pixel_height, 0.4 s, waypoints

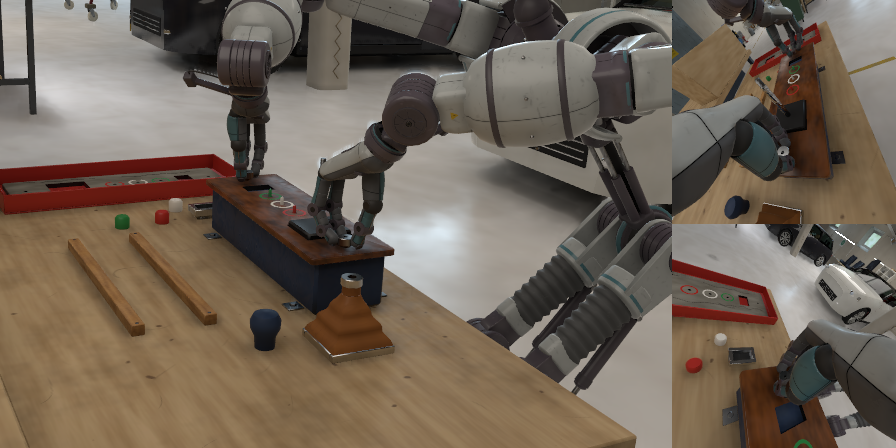R -148 483 1791, -1 100 0, 17 0 98, 15, tips 23 39 153, 30 74 155, 5 75 154. L 46 484 1434, -1 100 -1, 79 0 -61, 15, tips 24 -40 153, 30 -76 154, 5 -74 154. Base. Camera 606, 2 31 95, 100 -6 0

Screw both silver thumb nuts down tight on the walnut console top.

R244168123499570499485t500523492i499483494m501493497 L345233122501571499485t498477492i500513495m501506496 B500500500
